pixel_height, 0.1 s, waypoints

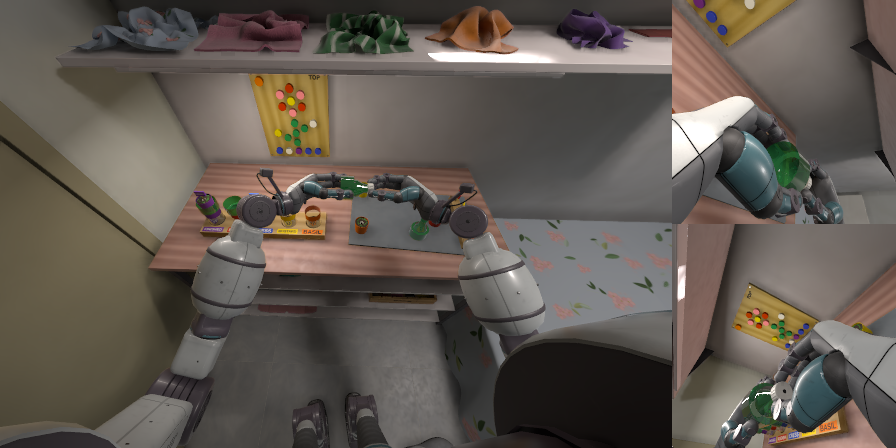R 109 447 463, -100 0 2, 2 22 98, 20, tips 21 38 153, 33 79 154, 9 78 154. L 28 446 468, 100 1 -4, -3 -37 -93, 57, tips 21 -19 153, 34 -96 155, 9 -96 155. Base. Head -8 53. Camera 746, 0 80 61, 100 0 0

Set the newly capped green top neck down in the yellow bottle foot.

R373188300467501501485t503521493i499489497m500492497 L345187299559499497485t501480497i499509499m500511498 B500500500 E504500
